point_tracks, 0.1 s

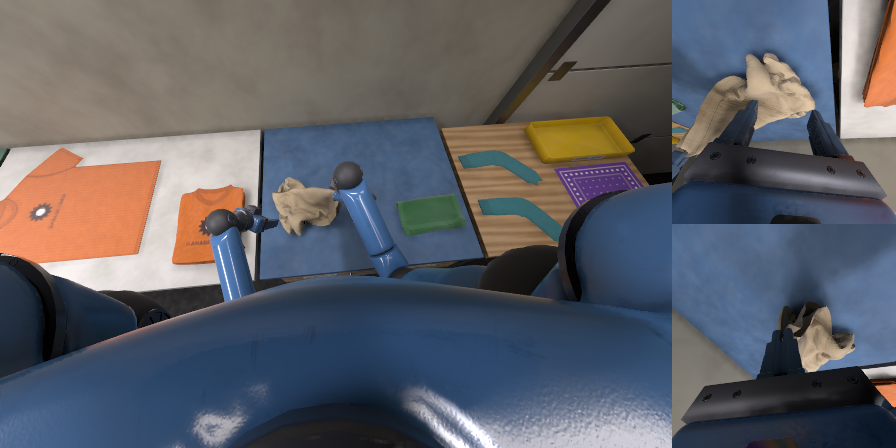R 24 -109 802, -3 7 100, -30 95 -7, 3. L -255 -20 817, 23 -8 97, -90 -41 18, 70. Base. Head -6 67. Camera 1724, 0 -39 -92
0: (344.0, 184.6, 0.682)
1: (342.8, 189.6, 0.803)
2: (340.8, 195.7, 0.801)
10: (244.7, 219.5, 0.700)
11: (254.7, 212.5, 0.824)
12: (275.5, 222.4, 0.809)
base: (0.000, 0.000, 0.000)
head: (-0.106, 1.174)

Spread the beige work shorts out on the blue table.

0: (342.7, 179.9, 0.664)
1: (341.6, 183.9, 0.784)
2: (339.5, 190.8, 0.783)
10: (244.4, 221.2, 0.701)
11: (255.3, 213.2, 0.825)
12: (275.7, 223.6, 0.808)
